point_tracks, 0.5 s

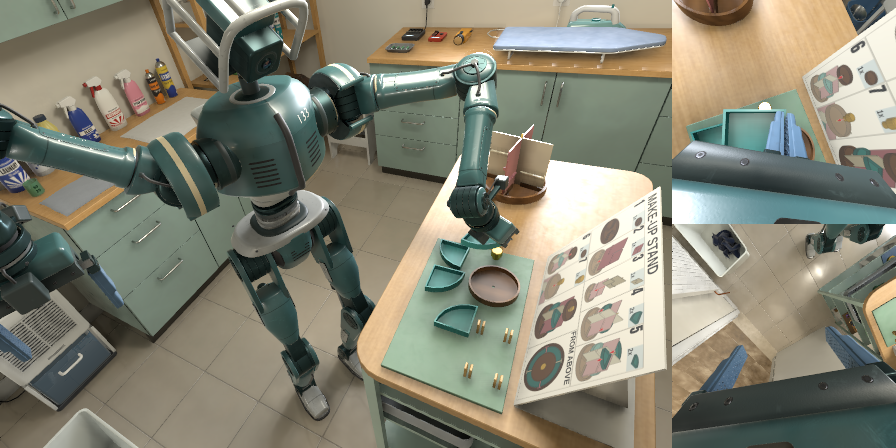R -358 134 529, 14 74 66, 78 -49 38, 110. L 393 33 920, 62 36 69, 49 51 -71, 3. Base. Camera 1667, -14 -74 -65
0: (7.9, 262.1, 0.450)
1: (16.7, 352.0, 0.504)
2: (117.3, 295.1, 0.554)
10: (483.9, 217.8, 0.837)
11: (506.2, 239.5, 0.912)
12: (498.5, 234.3, 0.928)
base: (0.000, 0.000, 0.000)

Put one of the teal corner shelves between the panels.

0: (8.0, 262.2, 0.450)
1: (16.7, 352.1, 0.504)
2: (117.3, 295.2, 0.554)
10: (508.1, 185.2, 0.894)
11: (525.4, 207.1, 0.973)
12: (518.5, 203.4, 0.987)
